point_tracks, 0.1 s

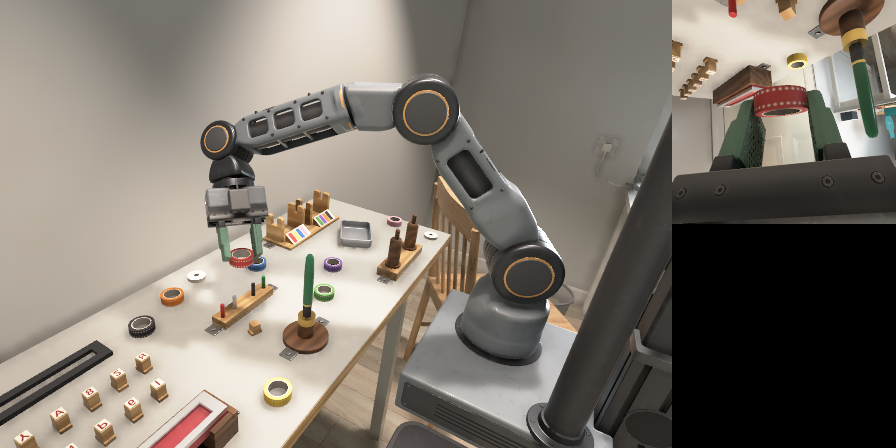R -156 45 679, 17 97 -19, 92 -9 37, 40. Base. Camera 494, 7 -90 -44
0: (232.0, 181.6, 0.703)
1: (222.3, 252.2, 0.668)
2: (258.8, 248.1, 0.690)
base: (0.000, 0.000, 0.000)

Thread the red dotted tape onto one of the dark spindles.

0: (258.6, 171.7, 0.733)
1: (252.6, 238.7, 0.700)
2: (283.8, 235.3, 0.720)
